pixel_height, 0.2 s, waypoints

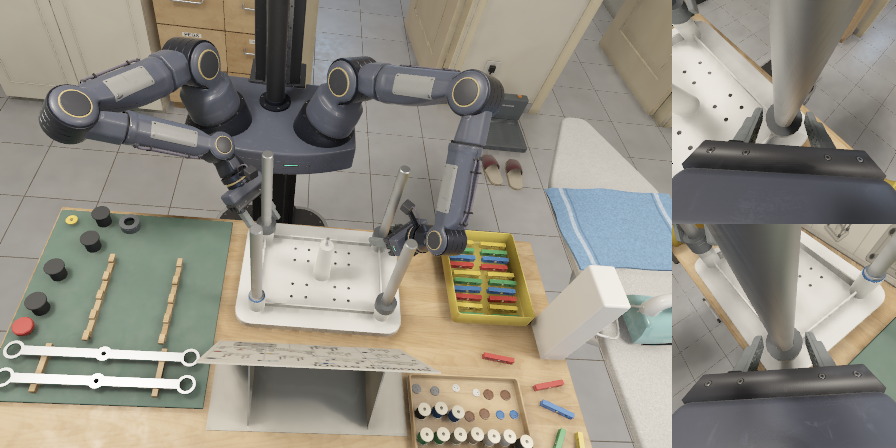R -55 982 742, 57 71 -42, -59 0 -80, 60. L 248 982 733, -46 71 54, 76 0 65, 60. Base. Camera 1061, 10 79 61, 99 -13 0

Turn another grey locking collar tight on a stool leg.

R265222079500431499500 L382233080499433501500 B501499500
